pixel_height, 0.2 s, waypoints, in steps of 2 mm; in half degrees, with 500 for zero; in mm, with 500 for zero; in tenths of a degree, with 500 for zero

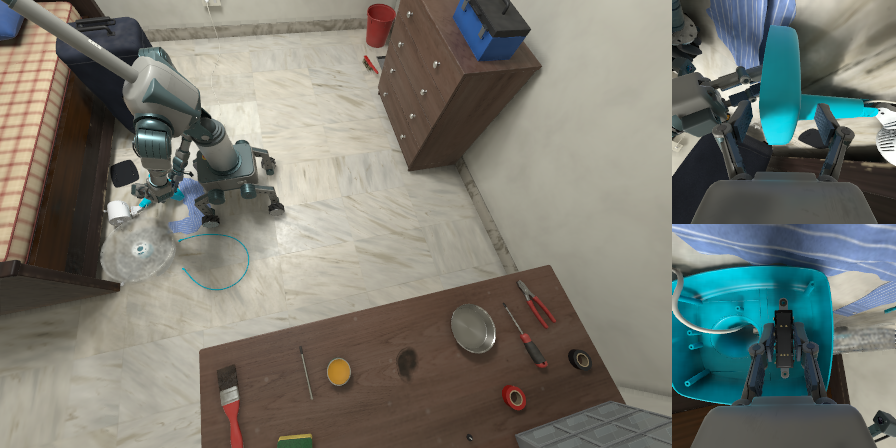R -1003 1546 855, -47 74 -48, 69 -4 -73, 23. L -1027 1479 797, -5 88 48, -68 32 -66, 79. Base. Camera 1640, 7 92 37, 100 -7 0

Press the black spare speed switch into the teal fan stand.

R172187047500500500477 L161190081500500500500 B500500500
